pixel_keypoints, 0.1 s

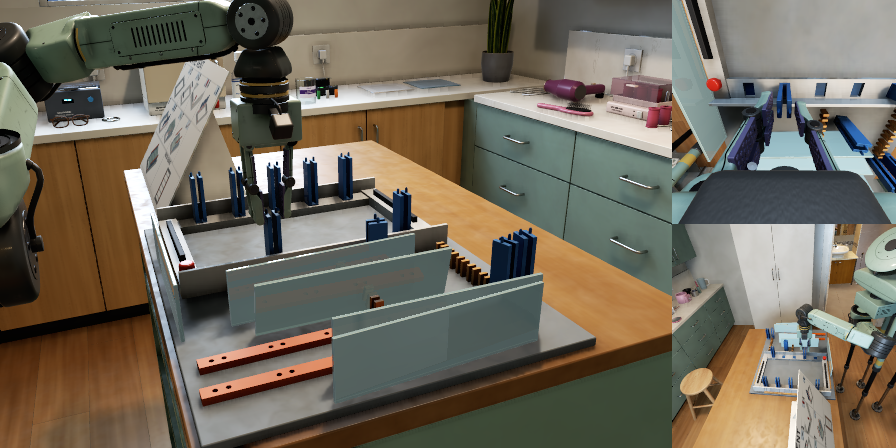R -91 -25 847, 1 93 36, 93 -14 33, 28. Base. Camera 405, -3 -93 -37

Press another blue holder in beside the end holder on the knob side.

R439299475422435477463429477 B500500500
